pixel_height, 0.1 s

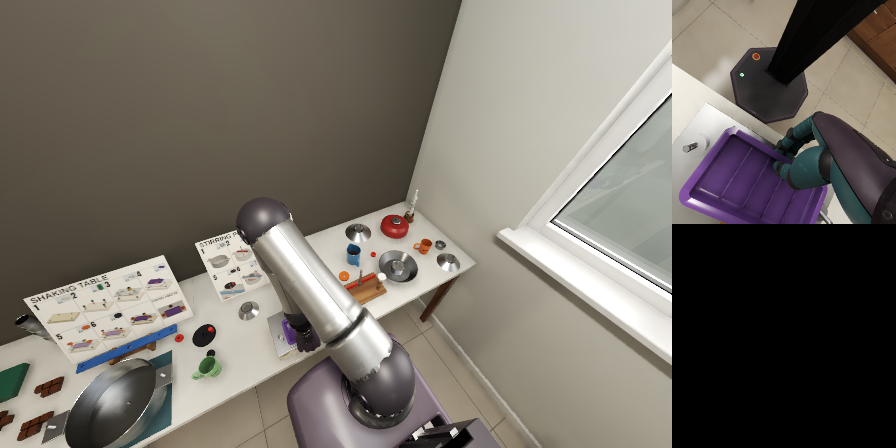R -95 889 306, -19 86 48, 39 52 -77, 0, tips 15 39 124, 23 54 125, 6 53 124, -10 43 55, -22 42 51. Base. Camera 990, 0 71 71, 100 0 0

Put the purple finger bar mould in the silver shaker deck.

R310334085501500501500t502516494i499494498m499494498r500500500l500500500 B500500500
